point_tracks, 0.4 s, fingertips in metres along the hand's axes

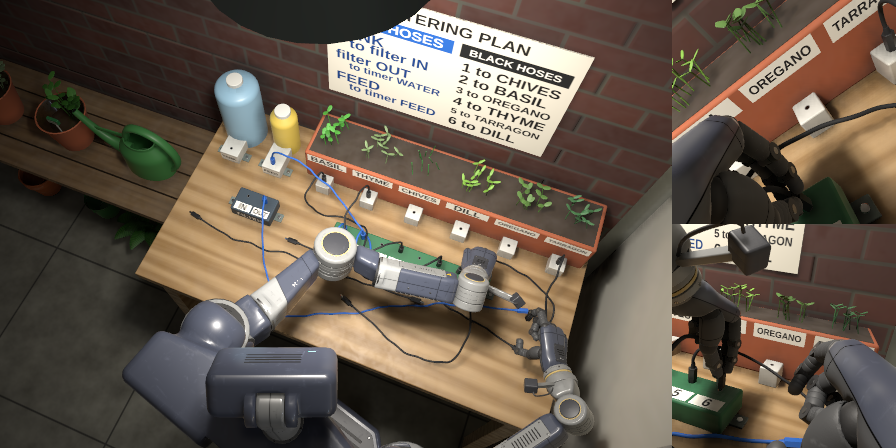R 432 244 1435, -39 -17 91, 34 -94 -4, 26, tips 16 19 107, 17 76 108, 6 43 74, -10 40 66, -21 39 60. L 360 125 1527, 9 36 93, -37 87 -31, 1, tips 15 -39 124, 24 -53 125, 7 -55 125, -10 -42 60, -22 -41 54. Base. Camera 2372, -2 -42 -91
0: (557.0, 345.7, 1.326)
1: (516.9, 336.7, 1.435)
2: (523.7, 318.4, 1.434)
3 thumb: (0.016, 0.019, 0.107)
4 index: (0.017, 0.076, 0.108)
5 middle: (0.006, 0.043, 0.074)
6 ring: (-0.010, 0.040, 0.066)
7 little: (-0.021, 0.039, 0.060)
10: (486.6, 258.2, 1.416)
11: (478.6, 277.0, 1.524)
12: (481.1, 269.6, 1.530)
13 thumb: (0.015, -0.039, 0.124)
14 index: (0.024, -0.053, 0.125)
15 middle: (0.007, -0.055, 0.125)
16 ring: (-0.010, -0.042, 0.060)
17 little: (-0.022, -0.041, 0.054)
base: (0.000, 0.000, 0.000)

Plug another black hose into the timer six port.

0: (557.1, 345.6, 1.326)
1: (517.0, 336.6, 1.436)
2: (523.8, 318.2, 1.434)
7 little: (-0.021, 0.039, 0.059)
10: (484.8, 260.4, 1.428)
11: (477.0, 278.9, 1.536)
12: (479.4, 271.7, 1.543)
13 thumb: (0.016, -0.045, 0.122)
14 index: (0.023, -0.050, 0.124)
15 middle: (0.006, -0.052, 0.124)
17 little: (-0.021, -0.041, 0.054)
